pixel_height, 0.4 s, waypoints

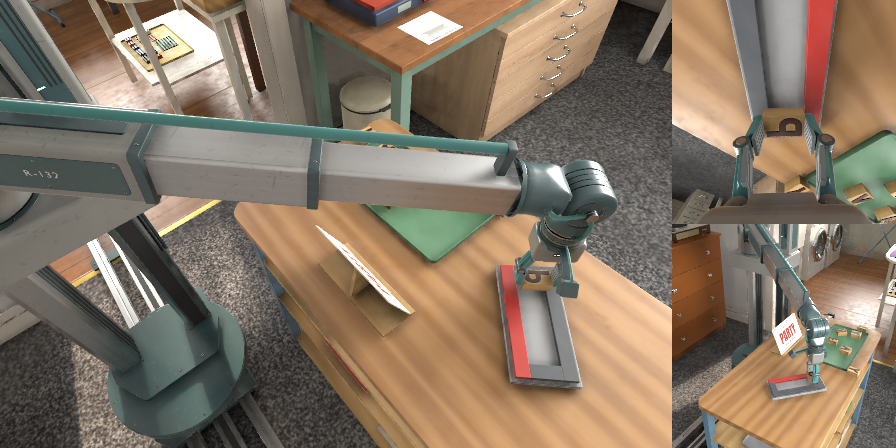R 302 708 403, 0 100 0, -99 0 11, 49. Camera 761, -7 79 61, 100 9 0

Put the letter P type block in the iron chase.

R534276049500500500489
